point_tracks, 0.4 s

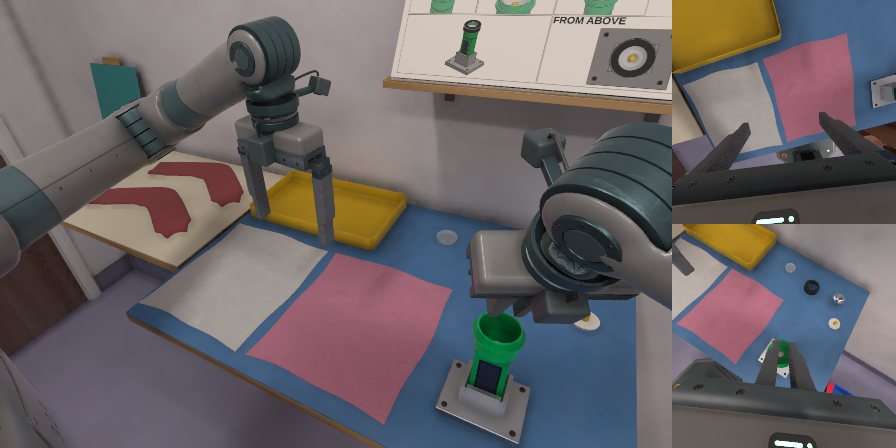R 196 92 472, 11 41 91, 99 -1 -12, 17. L -69 -3 658, 8 81 58, 79 31 -53, 128. Base. Camera 560, -8 -81 -58
0: (542.3, 272.3, 0.364)
1: (489.2, 303.1, 0.475)
2: (523.1, 303.6, 0.470)
10: (280.4, 152.7, 0.589)
11: (328.1, 236.1, 0.619)
12: (260.0, 207.8, 0.698)
base: (0.000, 0.000, 0.000)

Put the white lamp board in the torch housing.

0: (582.5, 229.9, 0.426)
1: (530.7, 281.0, 0.528)
2: (574.3, 289.5, 0.513)
10: (280.6, 152.8, 0.589)
11: (328.2, 236.1, 0.619)
12: (260.2, 207.9, 0.698)
